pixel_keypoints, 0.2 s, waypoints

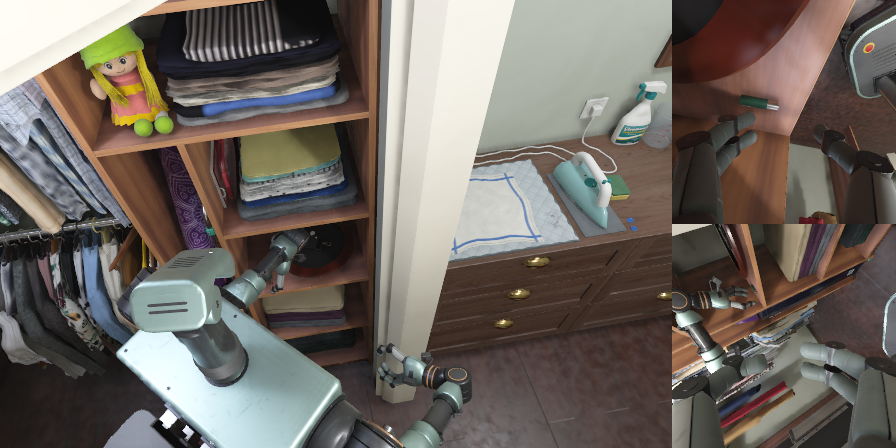R 121 390 1287, -82 -10 56, 17 90 40, 32, tips 0 -25 130, 12 24 131, -12 24 131. L -217 186 1501, -40 63 67, 31 78 -54, 63, tips 0 41 146, 12 -39 147, -12 -38 146. Camera 2131, -6 -62 -79

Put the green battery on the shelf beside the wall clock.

R579719500540689499542714501t500500501i500500500m500500500 L453562485442609482438582481t500500500i500500500m500500500
